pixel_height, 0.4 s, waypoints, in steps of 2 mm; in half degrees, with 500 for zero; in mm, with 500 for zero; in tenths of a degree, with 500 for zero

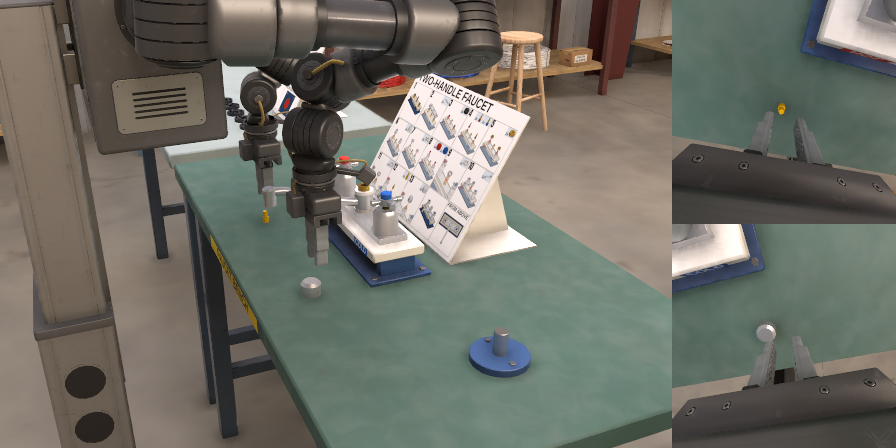R -44 552 1086, 0 100 0, 37 0 -93, 24. L -160 574 1418, 0 100 0, 36 0 -93, 29. Base. Camera 1505, -1 42 91, 100 2 0

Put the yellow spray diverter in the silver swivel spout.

R317253476500501500500 L263198456500500500500 B500500500
